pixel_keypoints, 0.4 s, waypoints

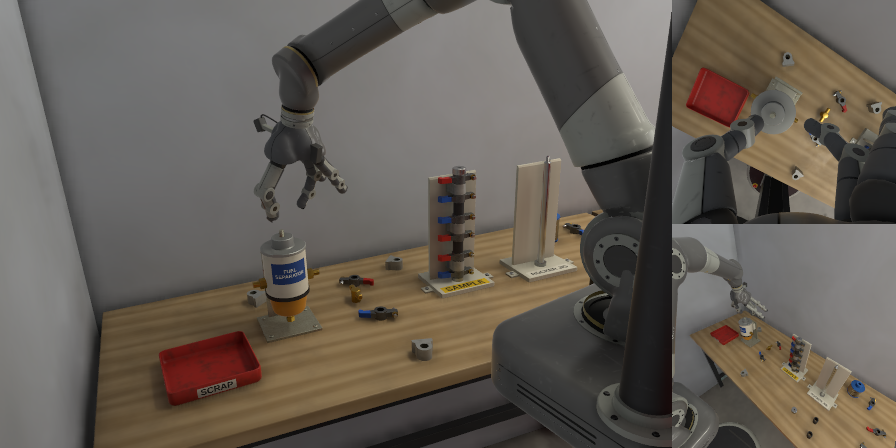R -94 -39 1130, -13 83 54, 68 -32 66, 55, tips 0 -40 176, 30 124 157, 0 38 178, -30 124 157. Camera 642, -6 -93 -36

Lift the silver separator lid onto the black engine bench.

R451424509433514503458495506t500500500i500500501m500500500r500500501
